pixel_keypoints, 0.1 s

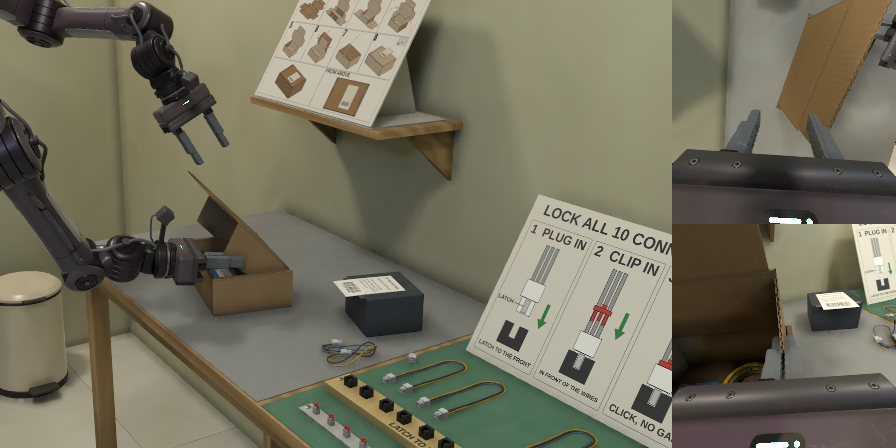R -185 69 1584, 92 4 39, 36 31 -88, 2. L -249 -147 1687, 48 82 33, -72 57 -40, 55. Base. Camera 1452, 3 -95 -30

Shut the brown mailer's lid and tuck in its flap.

R337551500400551498402555501 L357316478365413485399388480
